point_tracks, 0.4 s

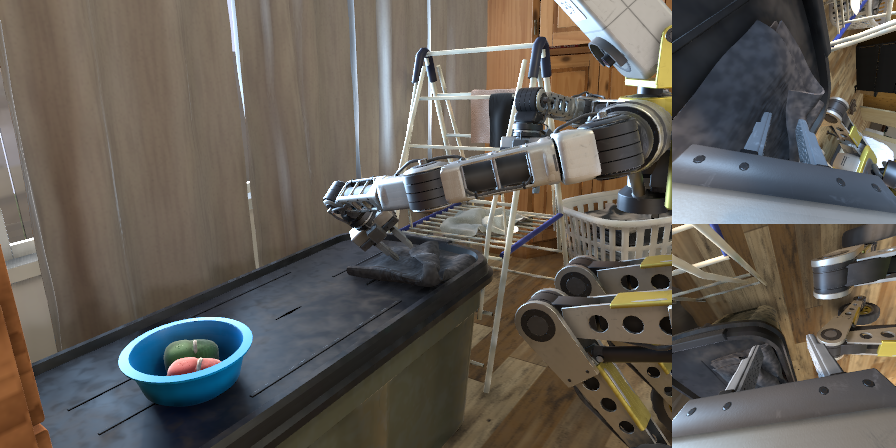R 454 -90 1323, -6 99 12, 76 13 -64, 61. L 157 62 1307, 71 58 39, 70 -66 -28, 35. Camera 917, -7 -96 -28
0: (525.8, 136.7, 1.309)
1: (504.6, 184.9, 1.349)
2: (537.0, 187.7, 1.297)
10: (365.8, 219.4, 1.259)
11: (408.4, 241.0, 1.299)
12: (391.8, 255.8, 1.314)

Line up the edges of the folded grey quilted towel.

10: (367.2, 221.1, 1.239)
11: (411.9, 242.8, 1.272)
12: (395.9, 259.2, 1.283)
